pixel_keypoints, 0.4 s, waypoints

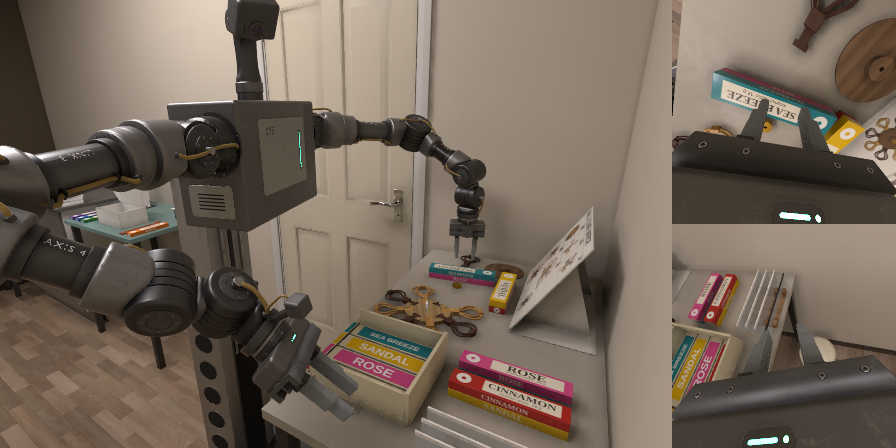R 12 235 498, 78 63 4, -19 30 -94, 36. L 446 106 1271, 3 95 30, 96 6 -28, 42. Base. Camera 1423, -4 -95 -30

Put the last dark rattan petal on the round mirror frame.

R439676500 L632491574638539568621535577 B500500500
